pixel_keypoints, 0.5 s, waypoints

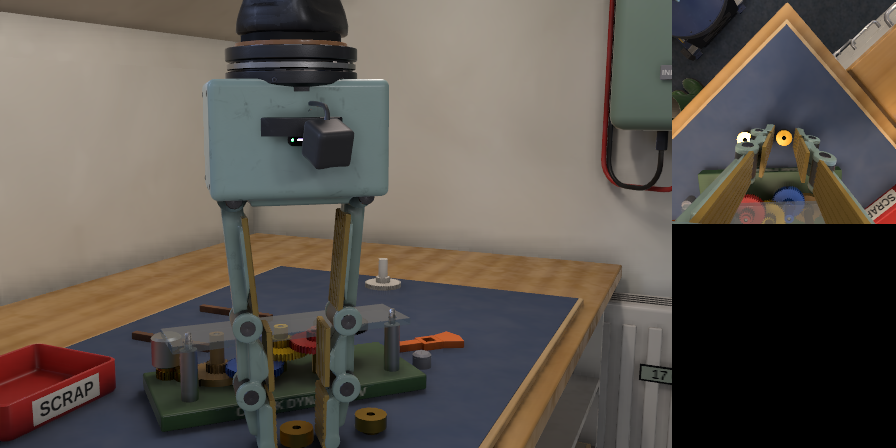R -29 139 548, 0 99 16, -98 4 -21, 33. Camera 259, 0 -99 -16

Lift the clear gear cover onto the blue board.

R456495494497735487420738501
